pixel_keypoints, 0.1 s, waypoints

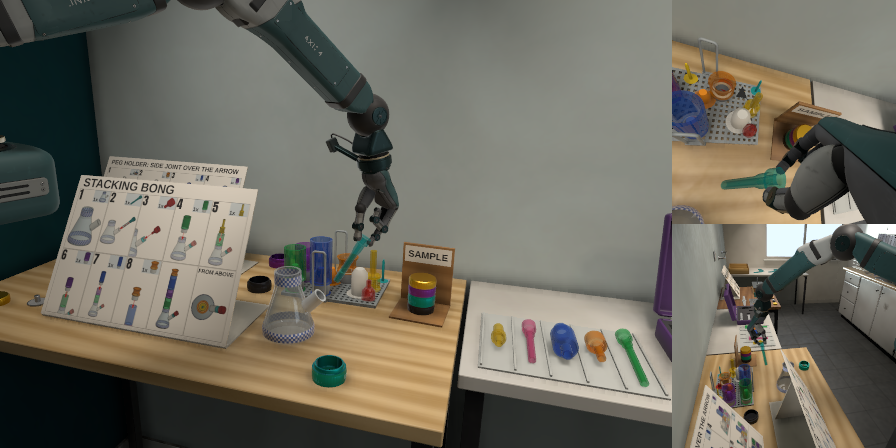R 58 26 980, -37 93 0, 74 29 61, 10, tips 15 29 124, 16 64 125, 7 45 63. Base. Camera 466, 2 -96 -27

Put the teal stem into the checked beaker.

R559445458526525464534531456t501511497i501490497m500500501 B501500500
